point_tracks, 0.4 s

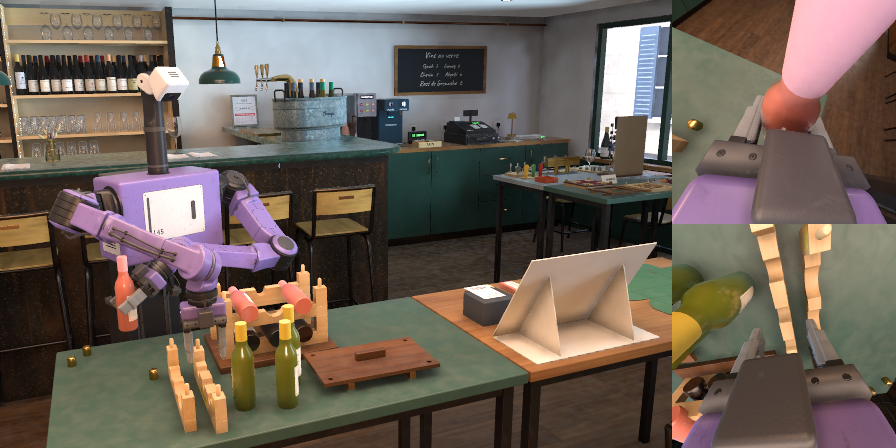R -293 293 1398, 2 98 21, -94 10 -34, 61. L -572 216 1643, -65 66 -37, -61 -16 78, 54. Base. Camera 1507, -2 -98 -22
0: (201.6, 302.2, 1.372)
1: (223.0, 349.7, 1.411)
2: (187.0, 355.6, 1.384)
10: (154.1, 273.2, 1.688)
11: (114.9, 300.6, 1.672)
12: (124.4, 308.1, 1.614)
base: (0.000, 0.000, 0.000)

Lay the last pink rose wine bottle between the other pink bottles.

0: (201.6, 302.1, 1.372)
1: (223.0, 349.6, 1.412)
2: (187.1, 355.5, 1.384)
10: (159.2, 266.2, 1.686)
11: (123.0, 296.8, 1.666)
12: (130.0, 300.6, 1.614)
